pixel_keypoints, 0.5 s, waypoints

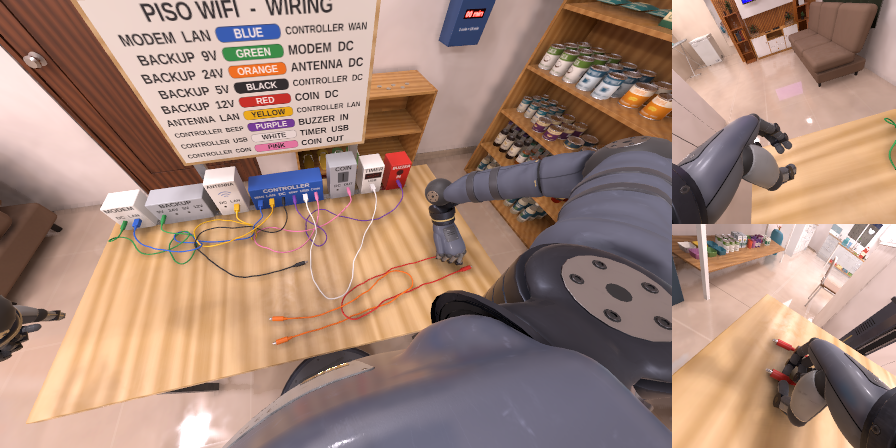R 349 98 702, 16 54 82, 24 79 -57, 0, tips 18 35 105, 19 56 107, 7 44 69, -9 40 60, -21 40 55. L -549 180 421, -12 27 95, 94 -27 19, 22, tips 14 -28 124, 23 -65 125, 7 -66 125, -10 -40 66, -22 -39 59. Base. Head -26 54. Camera 621, 0 -58 -81

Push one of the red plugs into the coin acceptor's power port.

R624507459610531470615543461t500506498i501493498m500500495r500501496l500502496 L125658501t500500500i500500500m500500500r500500500l500500499 B500500500
